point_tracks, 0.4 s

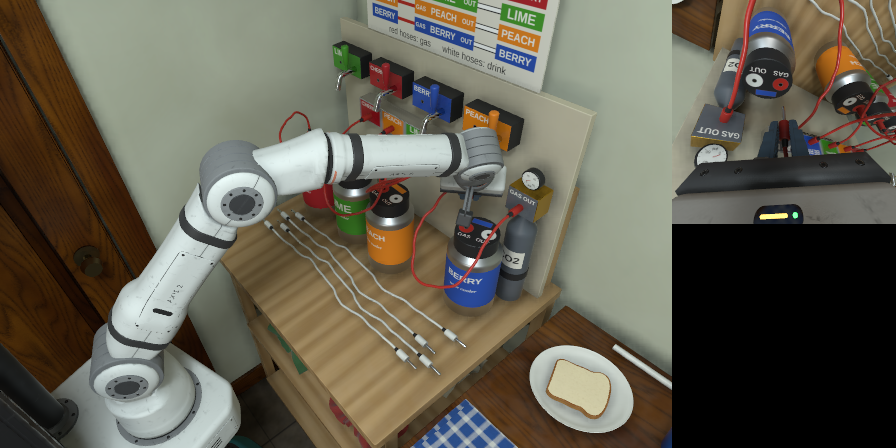R 268 -60 975, 21 22 95, -97 -11 24, 14. Base. Camera 966, -9 -73 -67
0: (472.1, 174.1, 0.861)
1: (477.6, 193.6, 0.971)
2: (459.8, 192.1, 0.979)
base: (0.000, 0.000, 0.000)

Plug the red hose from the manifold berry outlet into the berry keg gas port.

0: (470.0, 192.5, 0.888)
1: (471.9, 209.2, 1.000)
2: (461.9, 208.2, 1.005)
